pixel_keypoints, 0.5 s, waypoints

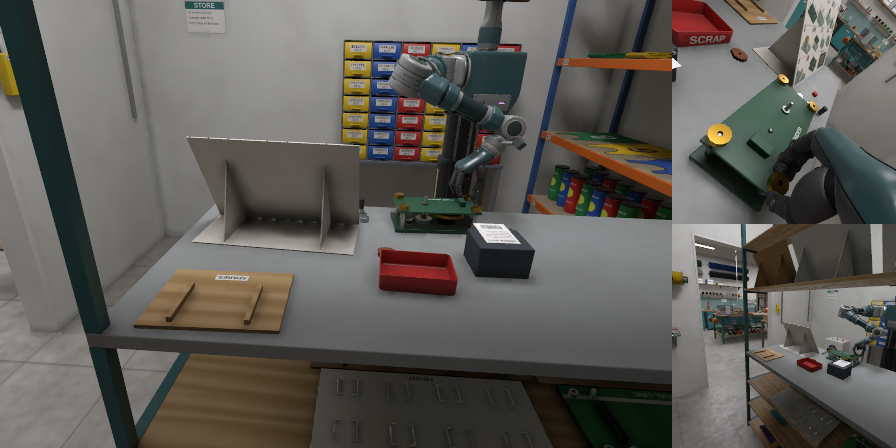R 389 -87 1184, -2 93 38, -100 2 -9, 19, tips 18 29 124, 24 65 125, 6 63 124, -10 40 58, -21 40 52. Base. Camera 455, 2 -92 -39

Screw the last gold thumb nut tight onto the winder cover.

R634397498632458488625454508t501510497i499492498m500498499r500502499l500501499 B500500500
